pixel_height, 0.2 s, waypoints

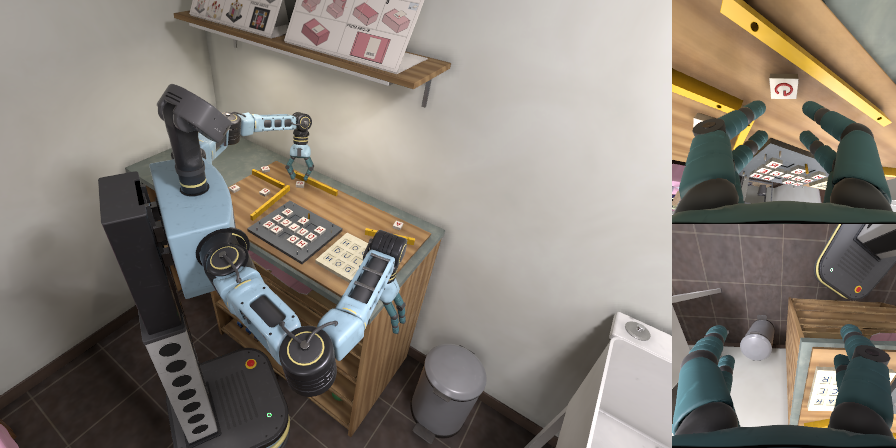R 143 804 630, 0 100 0, -83 0 55, 112, tips 19 -66 131, 19 66 131, -19 66 131, -19 -66 131. L -105 894 1387, -1 96 -29, 100 0 -5, 36, tips 19 26 131, 19 -26 132, -19 -26 131, -19 26 131. Base. Camera 967, 3 64 77, 100 -5 0

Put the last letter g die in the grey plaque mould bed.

R375310163t500500500i500500500m500500500r500500500 L299177061500500500503t500502500i500499499m500498500r500502500 B500500500
